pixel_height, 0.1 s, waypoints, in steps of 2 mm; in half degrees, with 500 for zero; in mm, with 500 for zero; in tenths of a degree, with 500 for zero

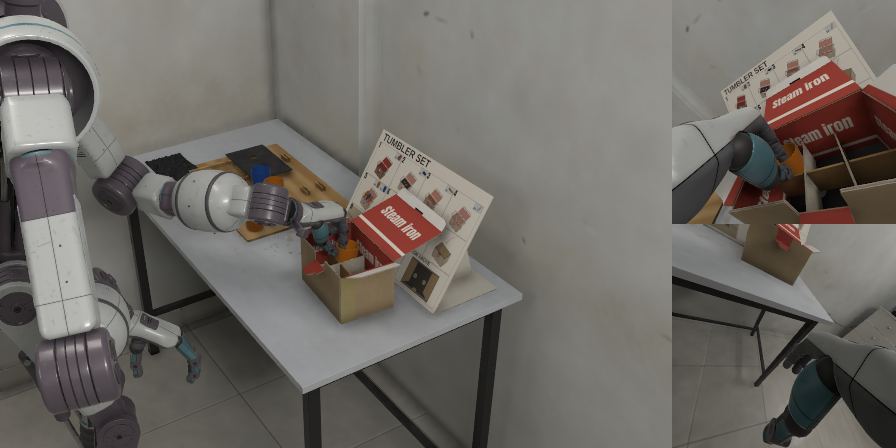R -390 1241 1439, 0 100 1, 100 0 -3, 97, tips 22 -1 153, 30 117 154, 6 117 154. L -13 1108 1718, 22 96 18, -70 29 -65, 0, tips 21 -49 153, 25 -70 155, 9 -56 79. Base. Camera 1926, -1 52 86, 100 1 0

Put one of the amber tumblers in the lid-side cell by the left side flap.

R164369342500500500501i500500500m500499500 L336247409500500500500t500506500i499497499m500500501 B500500500
